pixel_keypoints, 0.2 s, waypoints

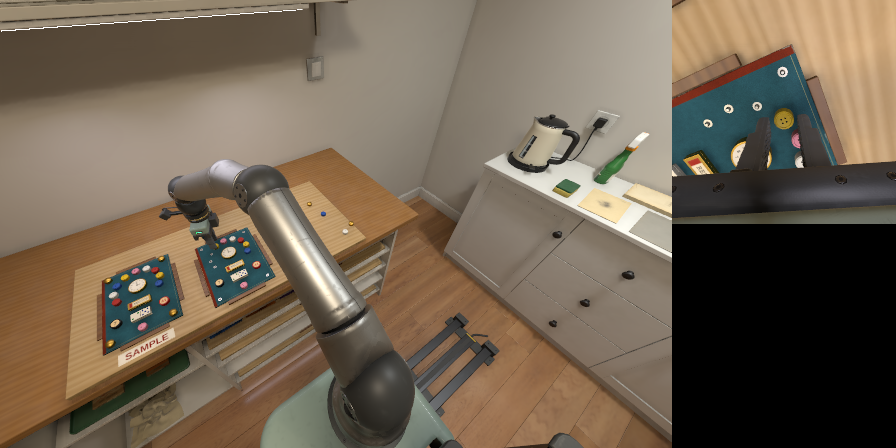R -421 61 846, 0 70 71, -27 -69 67, 26. Base. Camera 700, 0 -70 -72

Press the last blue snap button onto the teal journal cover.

R367478490381526486381509495
